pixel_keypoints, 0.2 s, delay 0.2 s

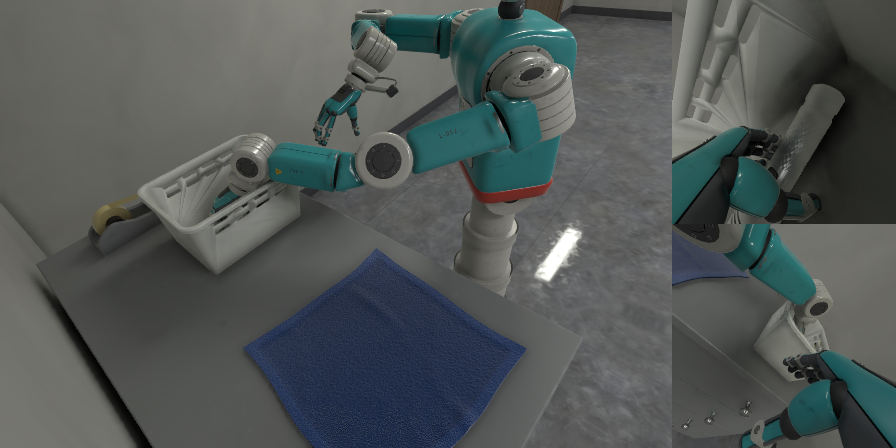R 8 -165 744, 0 80 60, -83 33 -44, 63, tips 10 -8 81, 14 69 82, 3 70 83, -8 70 80, -19 69 68. L -181 -4 733, 11 81 57, 92 12 -36, 49, tips 10 -1 82, 14 -60 83, 2 -60 82, -8 -60 80, -18 -59 72. Camera 476, -11 -75 -65

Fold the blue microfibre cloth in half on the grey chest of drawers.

R507275495522366491491380495t500506501i500494501m500495500r500493500l500495503 L380387470413480474385474472t500500500i500500500m500500500r500500500l500499500
